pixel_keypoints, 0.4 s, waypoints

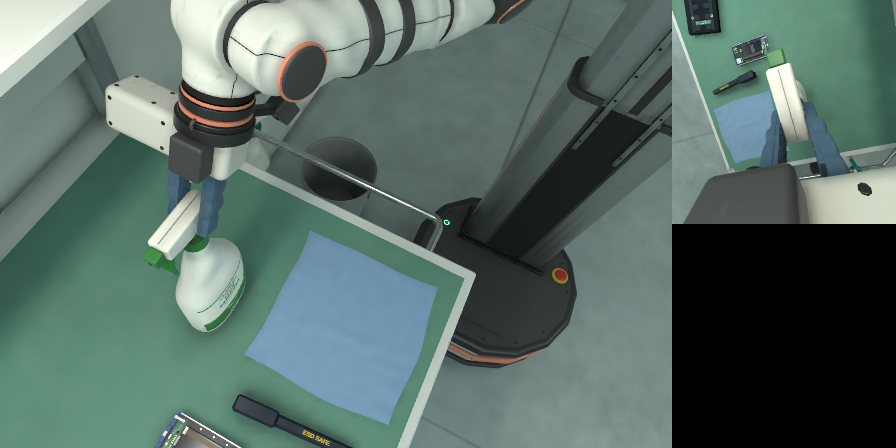R -137 -4 504, -26 73 63, -89 -43 14, 24. Camera 1523, 9 -46 -89

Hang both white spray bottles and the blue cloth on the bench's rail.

R380325480376487486359475480
